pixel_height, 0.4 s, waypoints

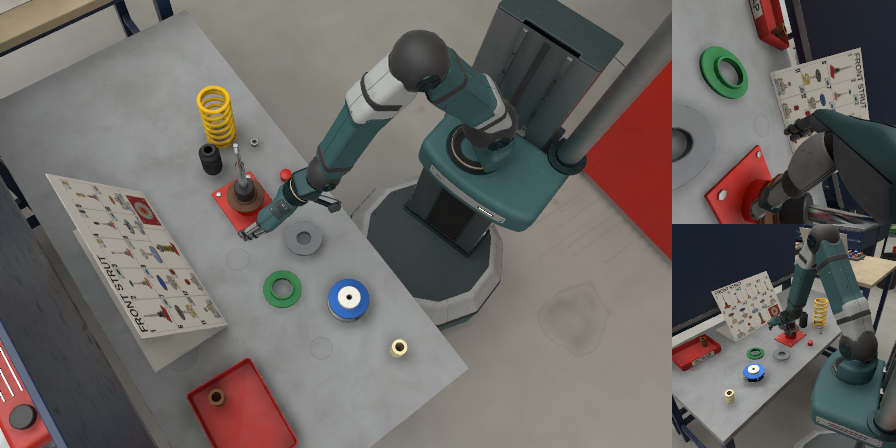R -102 1280 547, -35 88 31, -67 0 -74, 96, tips 15 -12 123, 21 106 124, 4 106 125. Base. Camera 1372, 5 92 39, 100 -6 0

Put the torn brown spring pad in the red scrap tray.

R245195069500517500500t500500501i500500500m500500500 B500500500
